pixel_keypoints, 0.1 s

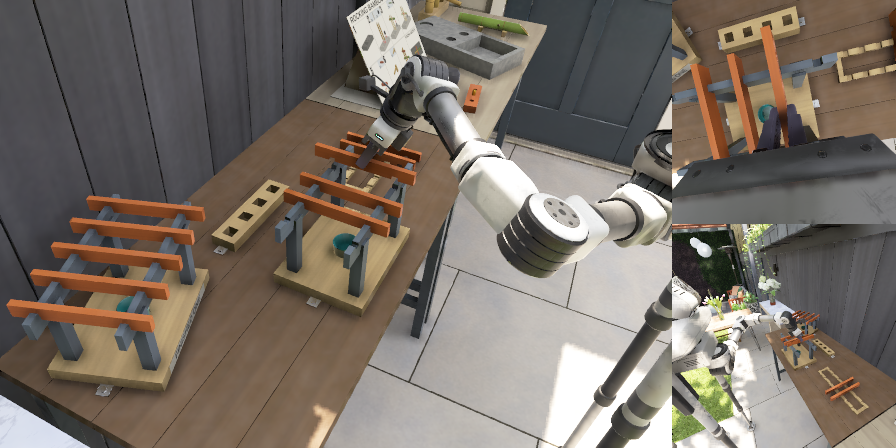R 58 -130 1089, -42 55 72, 44 -57 69, 11. Camera 828, 4 -76 -65

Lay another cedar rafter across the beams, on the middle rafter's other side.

R556348505524412506529403502
